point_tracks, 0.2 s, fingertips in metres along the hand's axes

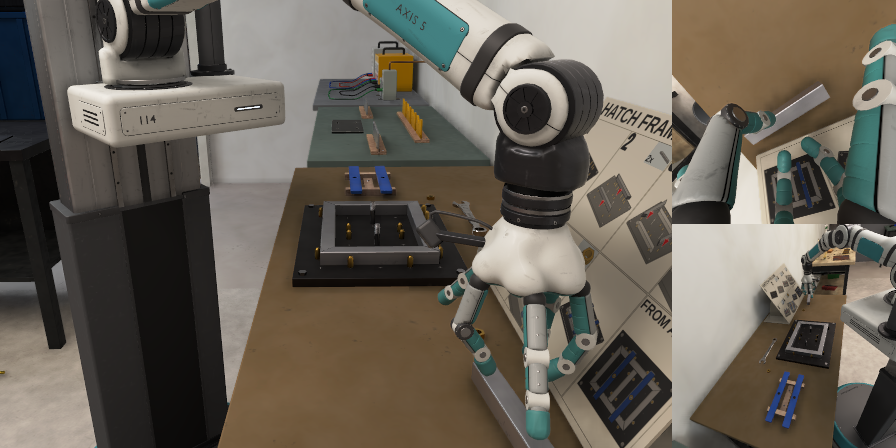R 181 135 558, 1 94 34, 99 -6 13, 43, tips 0 -29 147, 113 -36 129, 18 24 146, -17 24 147, -112 -36 130. Base. Camera 1255, -1 -94 -34
0: (529.4, 246.7, 0.517)
1: (485.9, 360.5, 0.554)
2: (545.6, 354.9, 0.562)
3 thumb: (0.000, -0.029, 0.147)
4 index: (0.113, -0.036, 0.129)
5 middle: (0.018, 0.024, 0.146)
6 ring: (-0.017, 0.024, 0.147)
7 little: (-0.112, -0.036, 0.130)
base: (0.000, 0.000, 0.000)

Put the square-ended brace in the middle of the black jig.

0: (524.8, 278.0, 0.528)
1: (482.7, 387.4, 0.565)
2: (540.8, 381.8, 0.573)
6 ring: (-0.017, 0.024, 0.146)
7 little: (-0.112, -0.037, 0.130)
